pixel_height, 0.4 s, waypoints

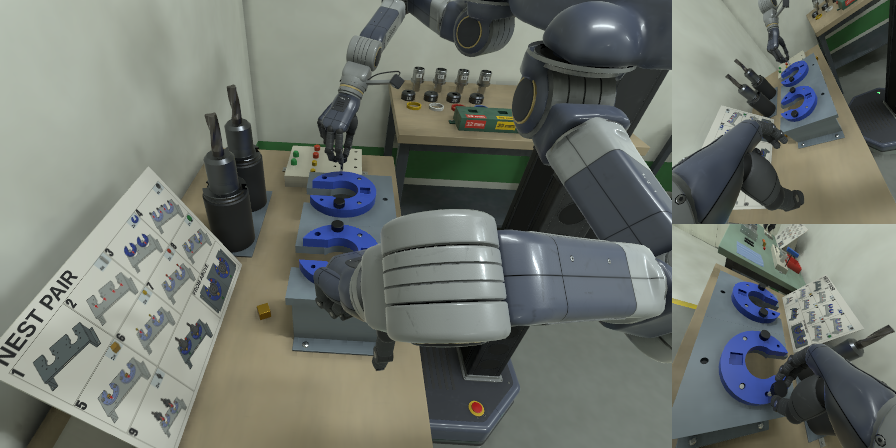R 28 451 802, 2 100 -3, -54 -2 -84, 18, tips 16 28 124, 23 62 125, 7 61 125, -10 43 56, -22 42 51. L 46 364 257, 0 100 0, 30 0 -95, 73, tips 14 -3 124, 24 -90 125, 6 -91 125, -10 -40 66, -21 -39 60. Base. Camera 656, 2 64 77, 100 -3 0

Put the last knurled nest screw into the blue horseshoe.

R340156201500500500485t502519494i498488496m499491496r500500500l501499501 L364324291t500500500i500499500m500500500r500500500l500500500 B500500500
